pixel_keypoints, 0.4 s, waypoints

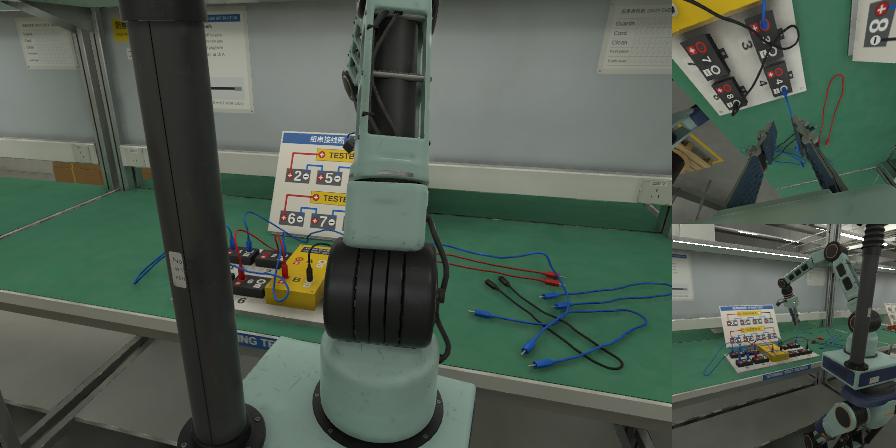R 154 -32 933, 36 90 25, 28 -36 89, 28. Base. Camera 1357, -1 -93 -37

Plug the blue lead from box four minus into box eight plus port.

R633394397618488421620477424 B500500500
